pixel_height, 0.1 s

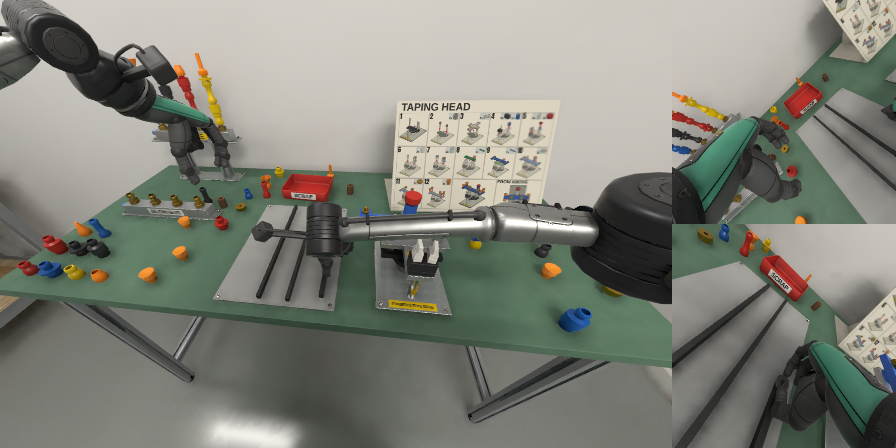R -23 401 330, 0 100 -1, 11 1 99, 9, tips 17 29 106, 18 63 108, 6 44 68, -10 40 60, -21 39 55. L -249 193 395, -1 100 -1, -28 -1 -96, 56, tips 15 -11 125, 24 -82 126, 6 -82 125, -10 -40 66, -22 -39 59. Base. Head 7 31. Camera 408, -1 65 76, 100 2 0

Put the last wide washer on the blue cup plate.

R328262007500500500491t500502499i500496498m500500497r500501498l500501498 L207167215t500500500i500500500m500500500r500500500l500500500 B500500500
